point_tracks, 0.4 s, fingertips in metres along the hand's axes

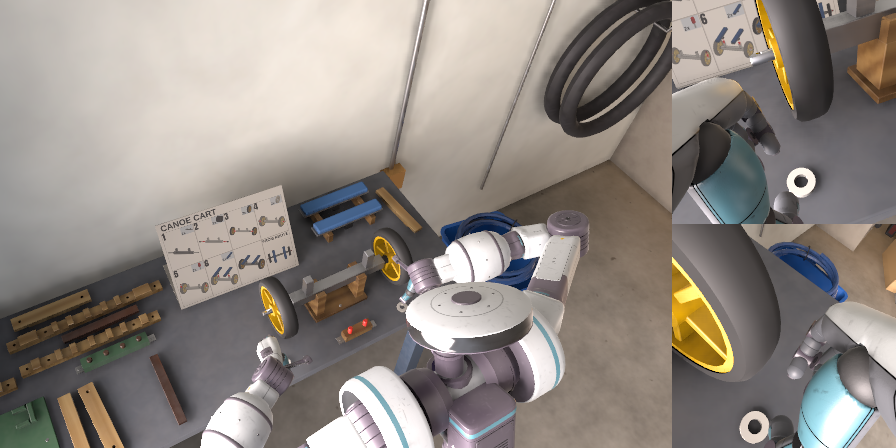R 252 230 2014, -32 62 72, 69 -37 62, 27, tips 24 25 133, 25 91 135, 9 54 93. L -163 414 1849, 19 48 85, 51 69 -51, 27, tips 24 -25 133, 25 -91 135, 8 -55 93. Base. Camera 1758, 8 -63 -77
0: (427.4, 272.7, 1.928)
1: (407.4, 296.5, 2.000)
2: (416.3, 290.1, 2.029)
3 thumb: (0.024, 0.025, 0.133)
4 index: (0.025, 0.091, 0.135)
5 middle: (0.009, 0.054, 0.093)
10: (269.4, 348.3, 1.746)
11: (284.5, 367.1, 1.837)
12: (277.1, 354.4, 1.861)
13 thumb: (0.024, -0.025, 0.133)
14 index: (0.025, -0.091, 0.135)
15 middle: (0.008, -0.055, 0.093)
base: (0.000, 0.000, 0.000)

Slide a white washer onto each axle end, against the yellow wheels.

0: (415.4, 285.3, 1.912)
1: (399.6, 305.9, 2.000)
2: (409.0, 297.5, 2.023)
3 thumb: (0.024, 0.026, 0.134)
4 index: (0.025, 0.092, 0.135)
5 middle: (0.008, 0.054, 0.092)
10: (269.5, 348.4, 1.746)
11: (284.6, 367.4, 1.836)
12: (277.2, 354.5, 1.861)
14 index: (0.024, -0.091, 0.135)
15 middle: (0.008, -0.054, 0.093)
